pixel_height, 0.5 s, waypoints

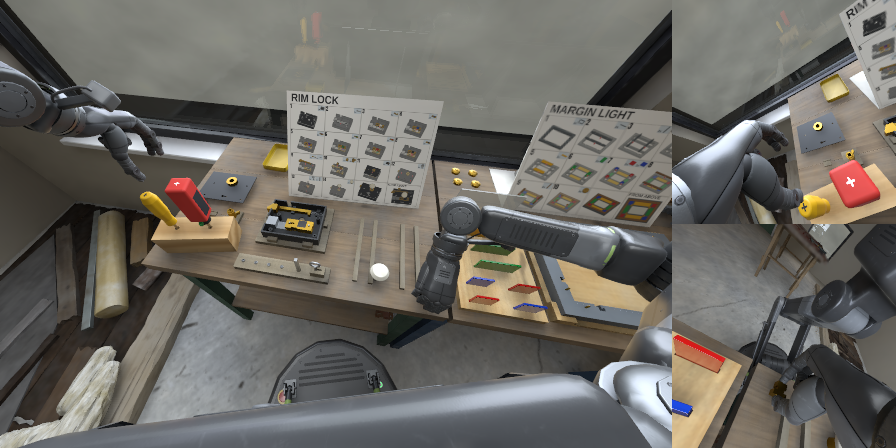R 228 541 163, 0 100 0, -29 0 -96, 7, tips 15 30 124, 15 62 125, 7 44 70, -10 40 62, -21 39 55. L -396 314 381, 0 100 0, 10 0 -100, 66, tips 15 -6 124, 24 -87 126, 6 -87 125, -10 -40 66, -22 -39 59. Base. Head -6 51. Camera 558, 1 82 58, 100 -1 0

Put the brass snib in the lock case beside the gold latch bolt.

R433295045500500500493t502522492i504477491m500500496r500501496l500501497 L146161244500500500501t500500500i500500500m500501500r500500499l500500500 B500500500
